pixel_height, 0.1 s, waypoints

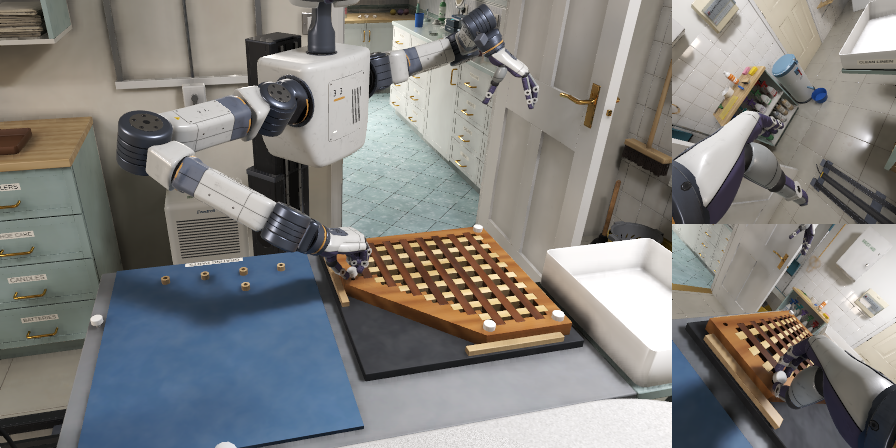R 34 628 959, 24 96 17, 78 -29 55, 14, tips 15 33 124, 24 61 125, 6 61 125, -10 43 56, -22 42 51. L 465 421 1464, 0 100 0, -95 0 31, 96, tips 15 12 123, 21 -106 124, 4 -106 125, -13 -107 122, -28 -104 102. Base. Camera 700, 0 48 88, 100 -1 0

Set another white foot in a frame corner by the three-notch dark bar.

R349271066500500500487t502510497i499493498m500496498r500500500l500500500 L508101279500500500500 B500500500
